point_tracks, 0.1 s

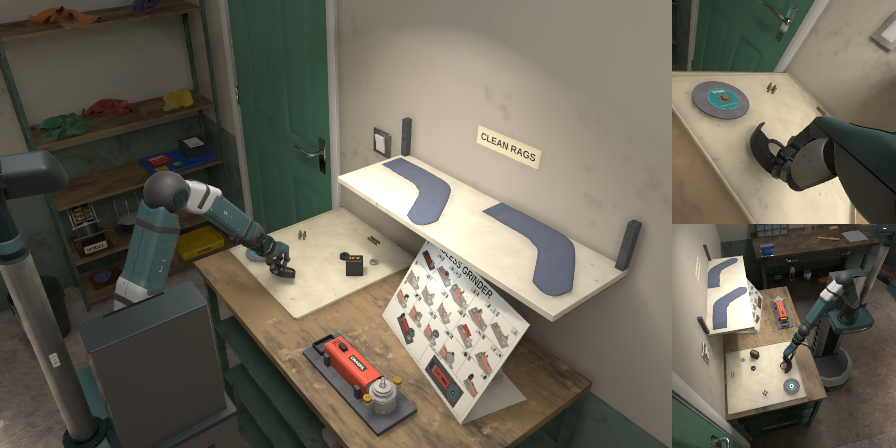R -186 145 1796, -5 81 58, 65 -41 63, 0, tips 15 43 123, 21 52 125, 6 55 125. Base. Camera 1139, -2 -84 -54
0: (275.5, 238.7, 1.726)
1: (273.5, 270.5, 1.789)
2: (278.1, 267.6, 1.802)
3: (0.015, 0.043, 0.123)
4: (0.021, 0.052, 0.125)
5: (0.006, 0.055, 0.125)
base: (0.000, 0.000, 0.000)

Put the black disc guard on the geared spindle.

0: (288.4, 236.8, 1.701)
1: (285.9, 268.9, 1.765)
2: (290.8, 266.1, 1.777)
3: (0.022, 0.082, 0.097)
4: (0.019, 0.022, 0.107)
5: (0.005, 0.040, 0.117)
